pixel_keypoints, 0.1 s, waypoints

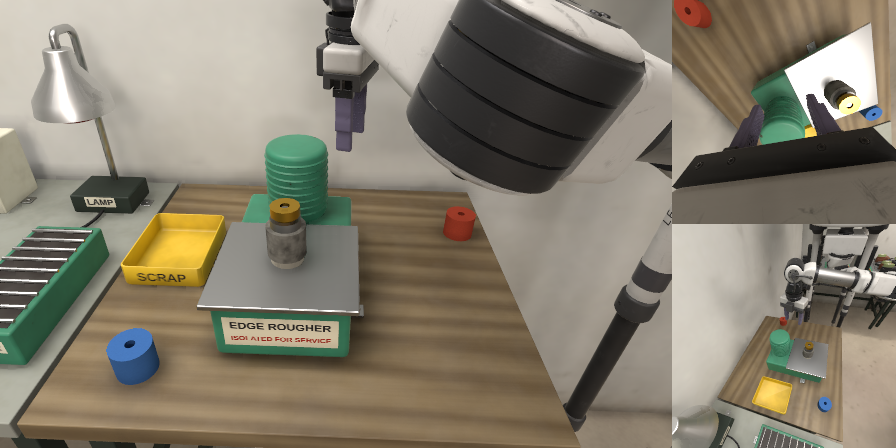R 21 -128 612, -1 83 55, -28 53 -80, 60. Base. Camera 480, 2 -83 -55

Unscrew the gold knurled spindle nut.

R488243447496368455477401450 B499500500
